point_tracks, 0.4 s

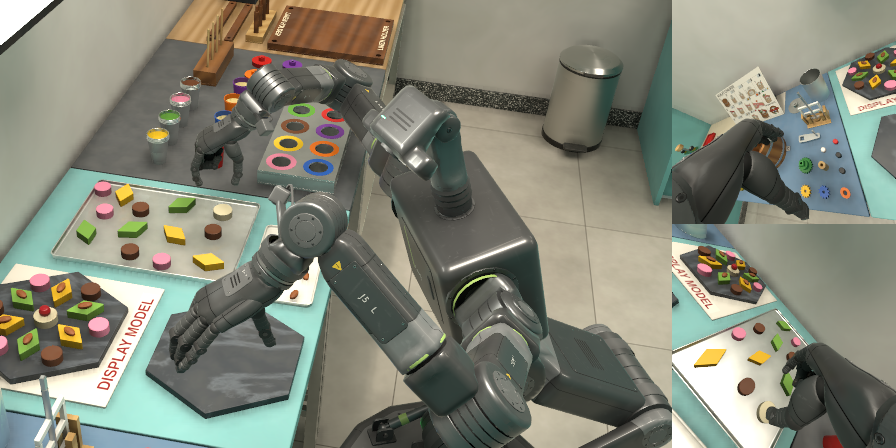R -238 -88 1799, -7 80 59, -99 3 -16, 36, tips 15 11 125, 15 81 126, 6 44 74, -10 40 66, -21 39 60. L -145 158 1178, -7 80 60, 96 -10 25, 96, tips 15 12 123, 21 -106 124, 4 -106 125, -13 -107 122, -28 -104 102. Base. Camera 1139, 7 -80 -60
0: (214.8, 126.3, 1.728)
1: (229.6, 178.3, 1.803)
2: (201.0, 178.9, 1.794)
3: (0.015, 0.011, 0.125)
4: (0.015, 0.081, 0.126)
5: (0.006, 0.044, 0.074)
6: (-0.010, 0.040, 0.066)
7: (-0.021, 0.039, 0.060)
10: (223.9, 273.5, 1.107)
11: (267.7, 338.2, 1.193)
12: (179.1, 350.0, 1.164)
13: (0.015, 0.012, 0.123)
14: (0.021, -0.106, 0.124)
15: (0.004, -0.106, 0.125)
16: (-0.013, -0.107, 0.122)
17: (-0.028, -0.104, 0.102)
base: (0.000, 0.000, 0.000)

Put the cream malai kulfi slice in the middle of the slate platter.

0: (219.7, 144.3, 1.794)
1: (233.7, 194.0, 1.868)
2: (206.2, 193.9, 1.862)
3: (0.015, 0.012, 0.125)
6: (-0.010, 0.041, 0.066)
10: (223.9, 273.4, 1.107)
11: (267.6, 338.2, 1.193)
12: (179.0, 349.9, 1.164)
